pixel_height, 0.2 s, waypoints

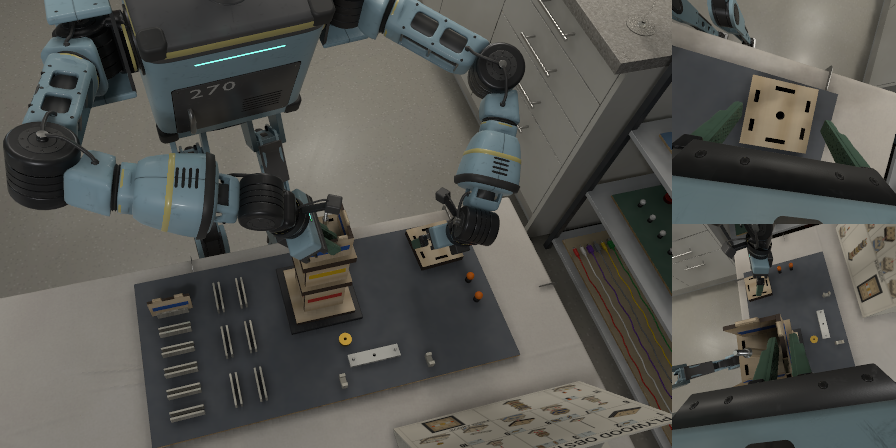R 54 941 554, 56 81 16, 27 0 -96, 16. L 318 1186 721, -12 91 41, 95 -1 31, 110. Base. Camera 1250, 6 84 53, 100 -7 0

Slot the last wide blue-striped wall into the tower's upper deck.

R330235332500500500500 L439237065 B500500500
